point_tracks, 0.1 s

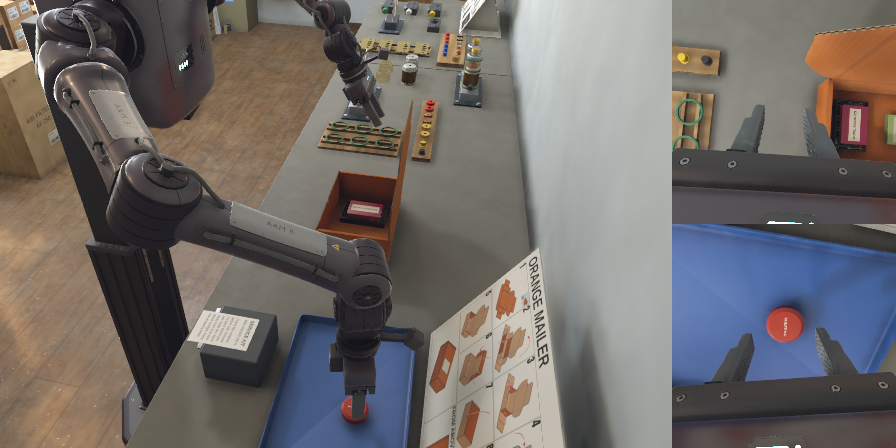R 34 286 910, -1 79 62, 5 62 -79, 65. L 110 -278 1395, 48 75 45, -21 60 -77, 40. Base. Camera 851, 1 -79 -62
0: (357.2, 345.4, 0.836)
1: (352.9, 370.1, 0.944)
2: (356.7, 413.2, 0.877)
10: (355.9, 76.2, 1.341)
11: (375.4, 121.7, 1.372)
12: (378.8, 111.3, 1.419)
base: (0.000, 0.000, 0.000)

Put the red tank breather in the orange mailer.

0: (357.2, 345.7, 0.837)
1: (353.0, 370.3, 0.945)
2: (356.8, 413.4, 0.878)
10: (355.7, 76.2, 1.341)
11: (375.3, 121.6, 1.372)
12: (378.7, 111.3, 1.418)
